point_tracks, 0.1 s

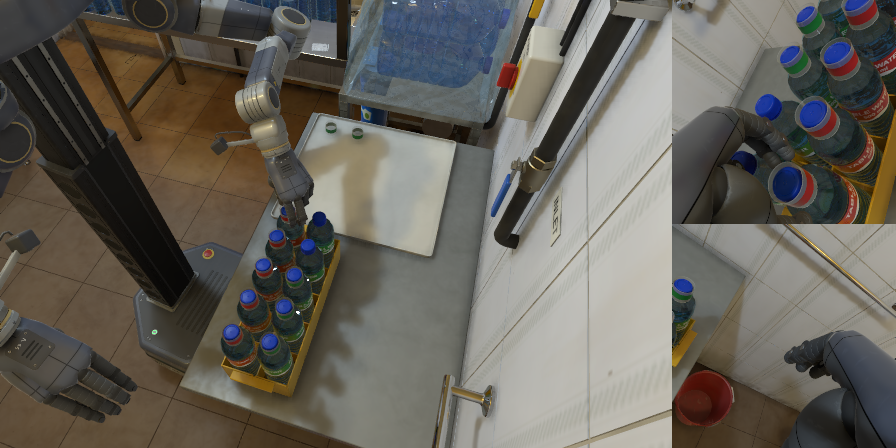R -342 209 631, 1 56 83, 92 33 -23, 96, tips 15 -12 123, 21 106 124, 4 106 125, -13 107 122, -28 104 102. L -103 -29 969, 0 56 83, -52 -71 48, 46, tips 15 -16 124, 24 -78 125, 6 -77 125, -10 -41 61, -22 -40 56. Base. Camera 995, -1 -56 -83
0: (46.4, 342.9, 0.532)
1: (60.4, 355.2, 0.645)
2: (125.7, 388.6, 0.618)
3: (0.015, -0.012, 0.123)
4: (0.021, 0.106, 0.124)
5: (0.004, 0.106, 0.125)
6: (-0.013, 0.107, 0.122)
7: (-0.028, 0.104, 0.102)
10: (281.9, 173.5, 0.870)
11: (280.6, 199.3, 0.985)
12: (294.8, 220.5, 0.953)
13: (0.015, -0.016, 0.124)
14: (0.024, -0.078, 0.125)
15: (0.006, -0.077, 0.125)
16: (-0.010, -0.041, 0.061)
17: (-0.022, -0.040, 0.056)
base: (0.000, 0.000, 0.000)

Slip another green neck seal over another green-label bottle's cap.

0: (46.3, 342.9, 0.532)
1: (60.3, 355.3, 0.645)
2: (125.5, 388.7, 0.618)
10: (281.9, 173.4, 0.870)
11: (280.2, 198.7, 0.986)
12: (295.2, 221.0, 0.952)
13: (0.015, -0.014, 0.124)
14: (0.024, -0.079, 0.125)
15: (0.006, -0.080, 0.125)
16: (-0.010, -0.041, 0.062)
17: (-0.021, -0.039, 0.058)
